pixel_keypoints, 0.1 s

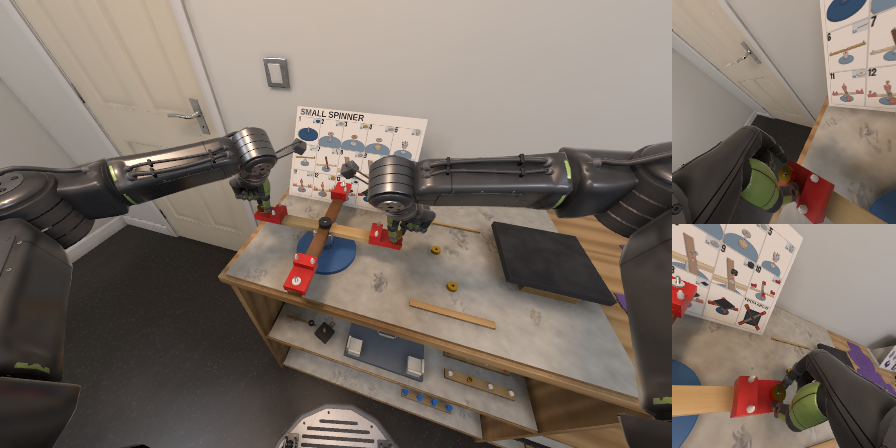R 145 25 521, 0 72 70, 72 -48 50, 7, tips 14 32 124, 15 64 125, 7 45 62, -10 43 56, -22 41 51. L -196 -52 602, 1 72 69, 62 54 -57, 18, tips 15 -24 124, 15 -70 125, 6 -43 74, -10 -40 66, -21 -40 59. Base. Head 3 44. Camera 510, 0 -72 -69

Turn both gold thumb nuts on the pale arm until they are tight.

R573452500556520497565509504t500498500i500502500m500500500r500499500l500500500 L413412496428476501424468493t500495500i500503500m500500500r500500499l500500499 B500500500
